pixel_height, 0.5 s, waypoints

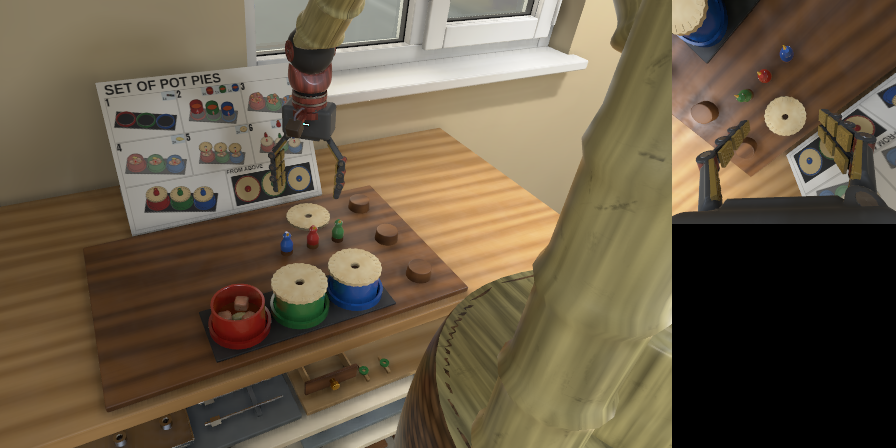R -26 553 868, 1 100 -1, -97 1 24, 108. Base. Camera 651, 3 59 80, 100 -6 0

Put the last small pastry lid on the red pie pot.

R306205043502500501500 B500500500
